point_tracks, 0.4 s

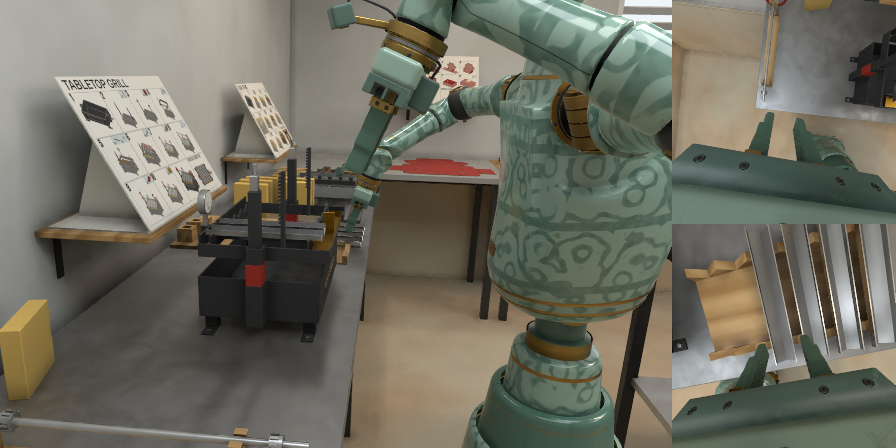R 41 5 1548, -34 90 28, 10 -26 96, 46. L 27 -73 625, -41 87 26, 19 -19 96, 28. Base. Camera 484, 3 -96 -27
0: (364.7, 185.8, 1.515)
1: (348.7, 227.8, 1.517)
2: (350.4, 221.7, 1.580)
10: (405.2, 59.7, 0.595)
11: (361.6, 157.9, 0.649)
12: (355.1, 161.3, 0.602)
base: (0.000, 0.000, 0.000)

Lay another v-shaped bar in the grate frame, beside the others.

0: (357.7, 193.1, 1.515)
1: (341.7, 235.0, 1.519)
2: (343.9, 228.4, 1.582)
10: (405.2, 59.6, 0.595)
11: (361.6, 157.8, 0.649)
12: (355.1, 161.2, 0.602)
